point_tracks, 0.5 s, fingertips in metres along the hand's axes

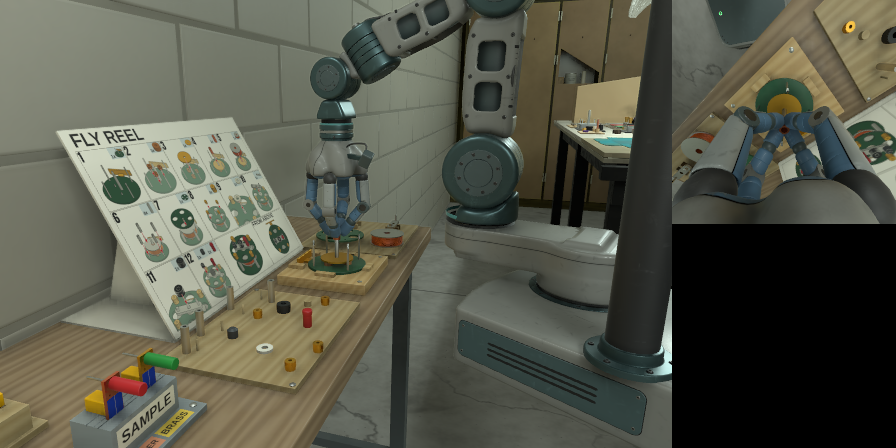R 2 5 914, 1 97 25, -97 -6 25, 7, tips 0 -12 156, 13 0 157, 0 14 156, -13 0 157. Base. Camera 317, -1 -97 -25
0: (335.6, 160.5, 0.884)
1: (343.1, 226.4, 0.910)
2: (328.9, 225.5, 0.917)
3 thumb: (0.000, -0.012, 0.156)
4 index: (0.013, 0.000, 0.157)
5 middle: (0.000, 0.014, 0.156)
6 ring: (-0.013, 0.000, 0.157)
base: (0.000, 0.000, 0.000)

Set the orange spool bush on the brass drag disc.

0: (335.8, 169.4, 0.887)
1: (341.4, 234.6, 0.915)
2: (330.9, 233.9, 0.920)
3 thumb: (0.000, 0.001, 0.149)
4 index: (-0.009, 0.000, 0.143)
5 middle: (0.000, -0.007, 0.144)
6 ring: (0.007, 0.000, 0.144)
